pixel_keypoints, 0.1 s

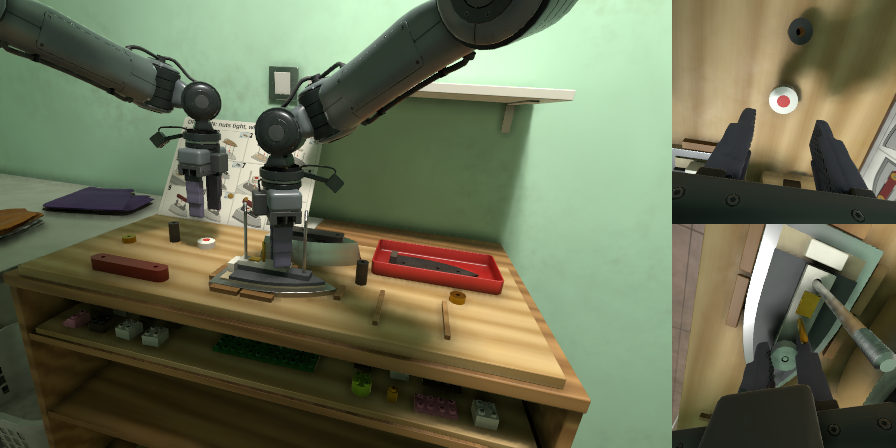R -95 55 606, -6 95 31, -31 -32 90, 24. L -271 -35 733, -7 95 31, 24 -29 93, 52. Base. Camera 321, 7 -95 -31

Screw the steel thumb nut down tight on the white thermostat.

R445444503441549521445542486 L367387500 B500500500
